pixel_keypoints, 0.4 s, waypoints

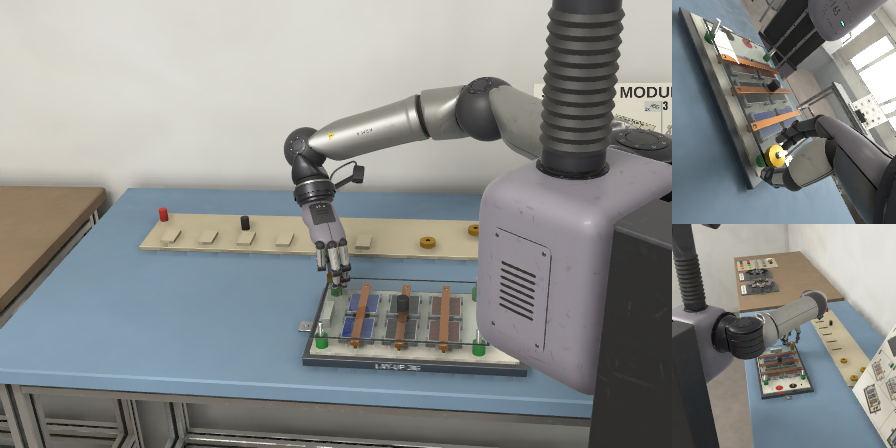R -1 78 1267, 6 91 42, 25 39 -89, 36, tips 13 15 105, 20 63 105, 5 64 106, -8 33 55. Base. Camera 694, -5 -89 -45

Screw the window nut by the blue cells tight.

R494468500495565496502583504t500505500i500495500m500494499r500500500 B500500500
